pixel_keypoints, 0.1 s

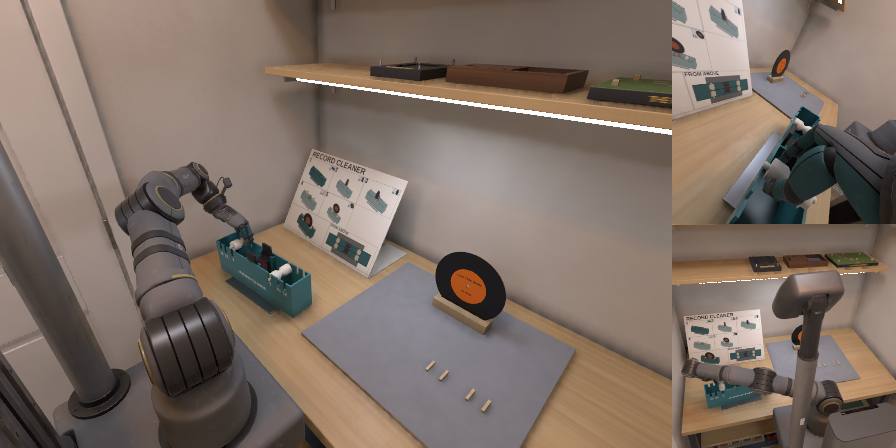R -252 42 967, 19 74 65, 75 31 -58, 13, tips 14 21 105, 13 55 105, 5 37 53. Base. Camera 627, 0 -87 -49

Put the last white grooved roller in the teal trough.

R395479507409525503413529510t501514497i502488497m500500500
